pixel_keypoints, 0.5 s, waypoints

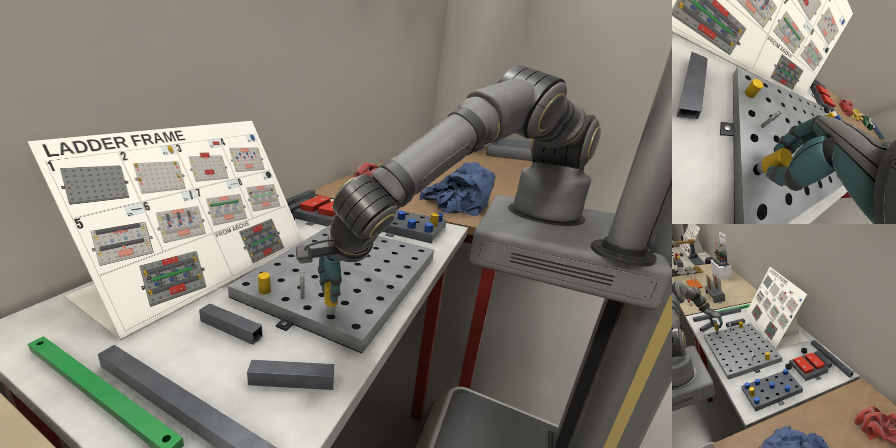R -8 115 613, -3 93 37, -25 -37 90, 17, tips 12 24 104, 20 54 105, 6 54 105. Base. Camera 388, 3 -93 -37

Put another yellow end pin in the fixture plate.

R495513509495614519492603497t502514495i499493498m500492497 B500500500
